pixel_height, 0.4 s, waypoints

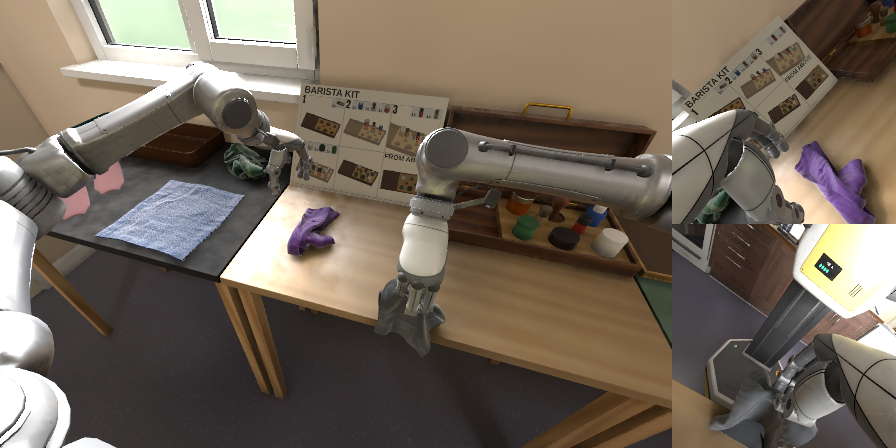R 140 441 301, 0 100 0, -34 0 -94, 0, tips 18 47 132, 25 63 136, 6 62 135, -11 47 60. L -102 383 573, 0 100 0, -57 0 -82, 69, tips 12 -8 134, 25 -94 136, 7 -93 136, -11 -43 72. Base. Head 17 41. Camera 548, 0 66 75, 100 0 0

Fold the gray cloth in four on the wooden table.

R416303088500500500500t501516493i498487495m500491496r500499500 L290181165500500500501t500500500i500500500m500500500r500500499 B500500500
